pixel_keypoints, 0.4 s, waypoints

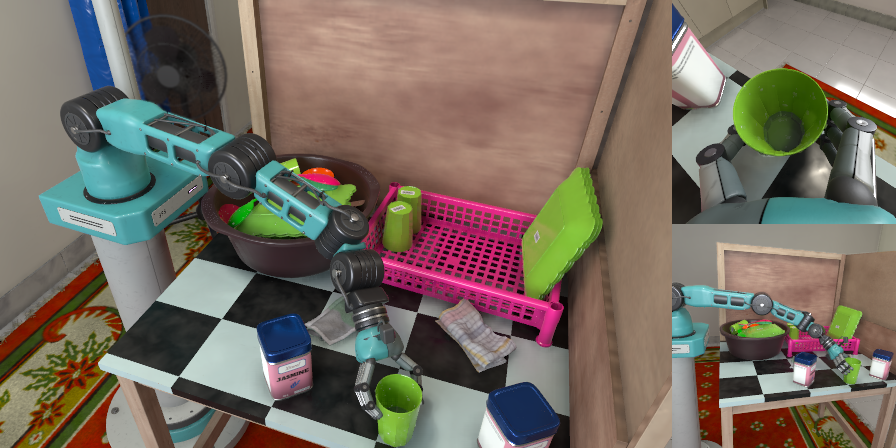R 95 289 808, 26 92 -30, -95 18 -26, 60, tips 0 -40 122, 19 35 123, 0 36 123, -19 32 123. Camera 775, -1 -81 -58

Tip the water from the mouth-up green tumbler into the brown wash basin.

R536635484575737481538753485t500518498i500491499m500491499r500489498
